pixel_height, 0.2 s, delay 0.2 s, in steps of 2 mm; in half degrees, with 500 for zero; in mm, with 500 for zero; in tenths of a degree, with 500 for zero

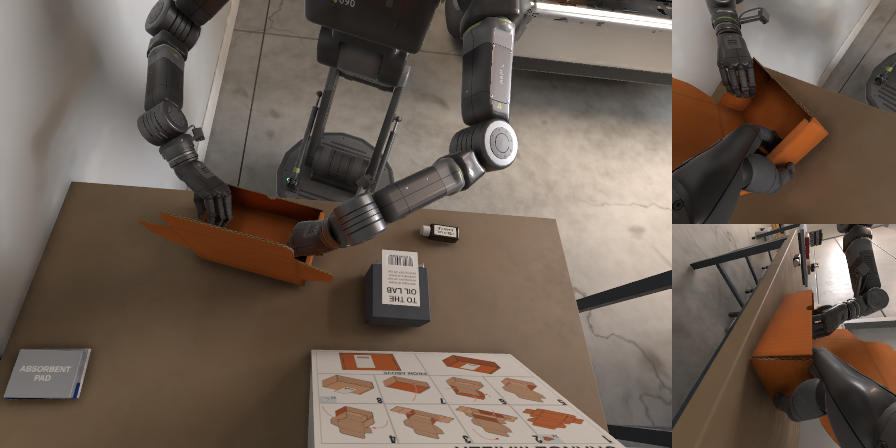R -203 743 330, -11 72 -68, 96 -11 -27, 10, tips 16 39 124, 21 64 124, 4 64 125, -13 63 122, -28 65 109. L 31 736 265, 15 97 -17, 93 -20 -32, 12, tips 21 -47 121, 23 -76 126, 4 -72 126, -14 -66 119, -29 -93 108. Base. Camera 1570, 9 90 42, 99 -10 0

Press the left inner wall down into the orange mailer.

R210224408497499501490t500507498i500501500m500500500r500498499l500500500 L313252417500500500488t501470483i499523494m500502500r502516493l501500500 B500500500
